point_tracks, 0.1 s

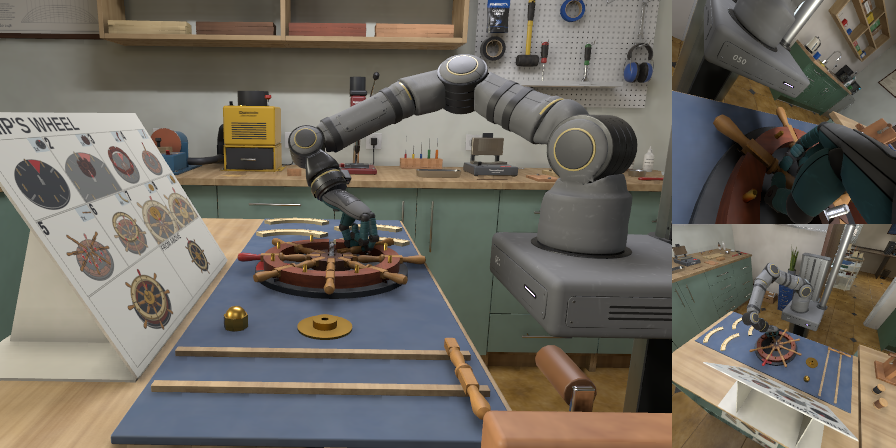R 44 50 882, 9 98 18, 65 8 -76, 1, tips 15 29 90, 15 46 92, 6 38 52. Base. Camera 268, 1 -98 -21
0: (353.9, 183.2, 0.860)
1: (355.9, 250.7, 0.890)
2: (364.0, 252.1, 0.874)
3: (0.015, 0.029, 0.090)
4: (0.015, 0.046, 0.092)
5: (0.006, 0.038, 0.052)
base: (0.000, 0.000, 0.000)

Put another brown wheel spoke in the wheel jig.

0: (353.3, 185.9, 0.863)
1: (356.4, 253.3, 0.891)
2: (364.3, 254.5, 0.876)
3: (0.017, 0.035, 0.087)
4: (0.017, 0.041, 0.088)
